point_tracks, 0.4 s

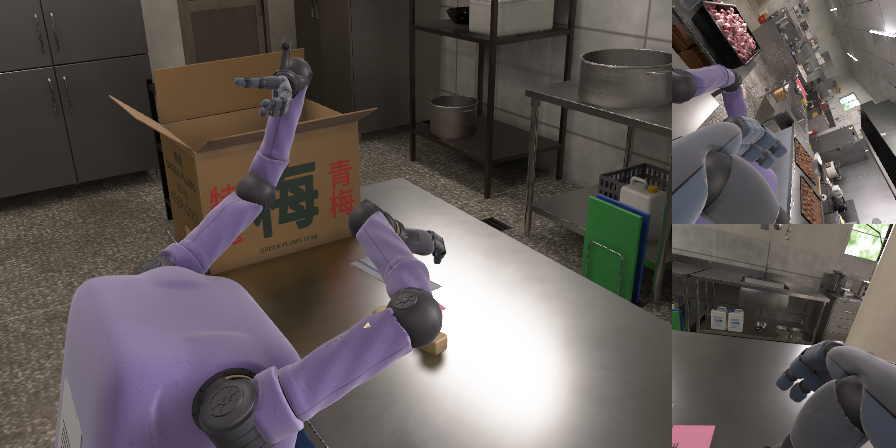R 175 71 1523, 12 59 80, 99 -15 -3, 61, tips 16 2 106, 26 79 108, 7 79 108. L -164 -257 1429, -77 18 -61, -58 -61 55, 83, tips 17 11 104, 26 -92 107, 7 -92 107. Camera 901, -5 -91 -40
0: (415.6, 223.4, 1.427)
1: (398.2, 259.5, 1.525)
2: (436.2, 253.8, 1.522)
3: (0.016, 0.002, 0.106)
4: (0.026, 0.079, 0.108)
5: (0.007, 0.079, 0.108)
10: (300.7, 89.7, 1.502)
11: (239.6, 81.0, 1.457)
12: (266.1, 107.1, 1.401)
13: (0.017, 0.011, 0.104)
14: (0.026, -0.092, 0.107)
15: (0.007, -0.092, 0.107)

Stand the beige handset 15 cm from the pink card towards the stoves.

0: (404.8, 217.9, 1.474)
1: (388.4, 265.9, 1.545)
2: (427.1, 254.9, 1.557)
3: (0.017, -0.002, 0.105)
4: (0.026, 0.083, 0.107)
5: (0.007, 0.082, 0.107)
10: (300.6, 89.7, 1.503)
11: (239.5, 81.0, 1.457)
12: (266.0, 107.1, 1.401)
